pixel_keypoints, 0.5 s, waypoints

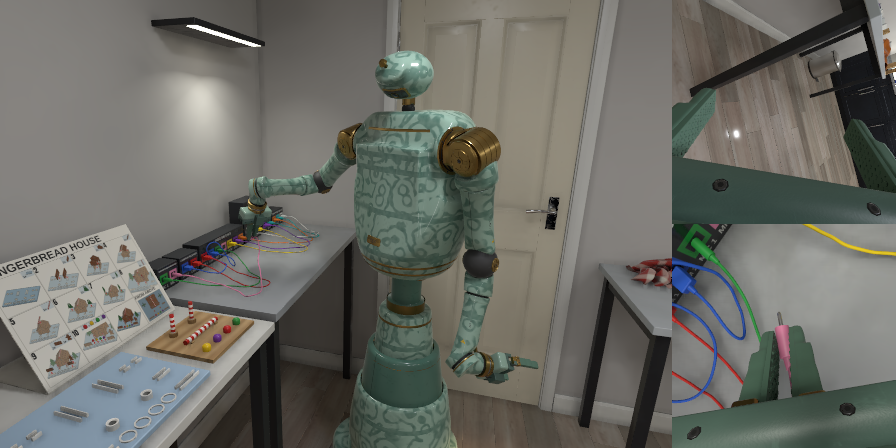R -325 45 1597, -25 83 49, 81 -10 58, 11. L 547 440 1249, 91 25 33, 41 -55 -73, 110. Base. Camera 1437, 1 -97 -26

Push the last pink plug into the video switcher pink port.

R419479553407517545411514544 L648709500 B500500501
